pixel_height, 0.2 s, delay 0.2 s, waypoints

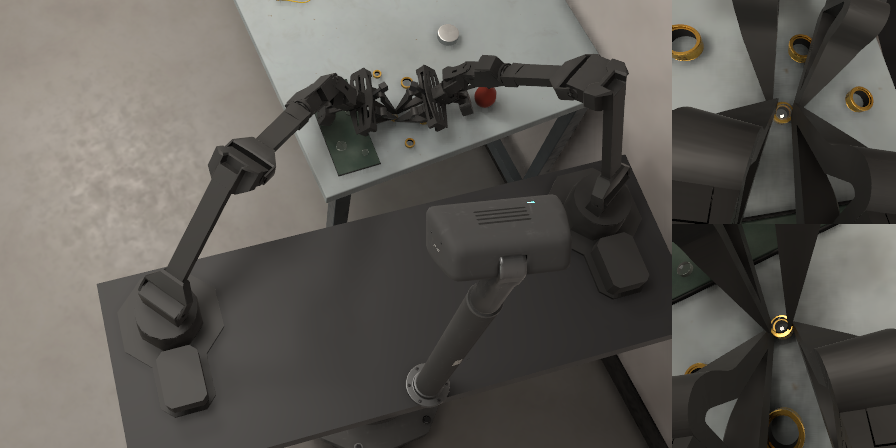R 218 1694 973, -68 72 -11, -15 1 99, 16. L 197 1685 970, 71 70 6, 7 1 -100, 12. Camera 1705, 4 92 38, 100 -4 0

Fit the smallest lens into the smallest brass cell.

R399116011500500500509 L390114019500499501505
